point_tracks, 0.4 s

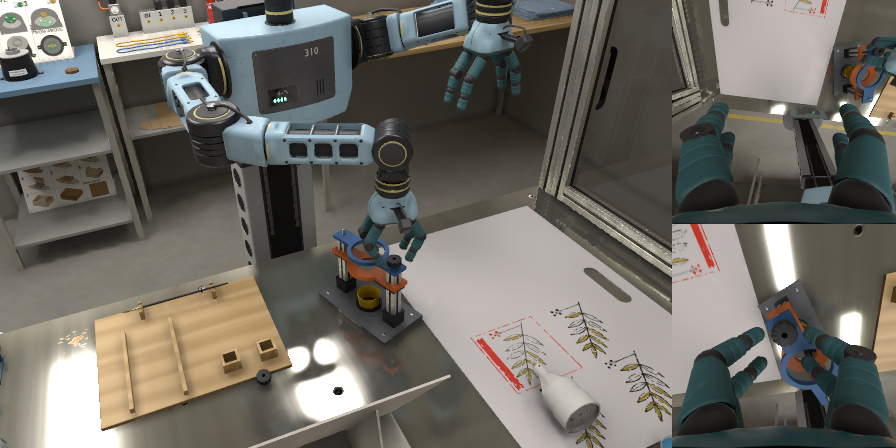R 104 51 1004, 5 82 58, -98 15 -13, 40, tips 19 -28 131, 19 28 131, -19 28 131, -19 -28 131. L 275 -246 1014, 4 82 57, -87 31 -38, 112, tips 19 66 131, 19 -66 131, -19 -66 131, -19 66 131. Base. Camera 794, -4 -82 -57
0: (391.5, 195.8, 0.935)
1: (406.3, 247.9, 1.008)
2: (375.3, 252.9, 1.000)
3: (0.019, -0.028, 0.131)
4: (0.019, 0.028, 0.131)
5: (-0.019, 0.028, 0.131)
6: (-0.019, -0.028, 0.131)
10: (490.1, 26.2, 0.945)
11: (454.2, 99.6, 0.989)
12: (508.1, 84.7, 1.039)
13: (0.019, 0.066, 0.131)
14: (0.019, -0.066, 0.131)
15: (-0.019, -0.066, 0.131)
16: (-0.019, 0.066, 0.131)
base: (0.000, 0.000, 0.000)

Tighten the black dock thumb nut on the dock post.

0: (383.9, 200.0, 0.925)
1: (387.4, 245.3, 1.017)
2: (379.6, 264.8, 0.972)
3: (0.019, -0.027, 0.131)
10: (490.0, 26.3, 0.945)
11: (454.2, 99.7, 0.989)
12: (508.1, 84.7, 1.039)
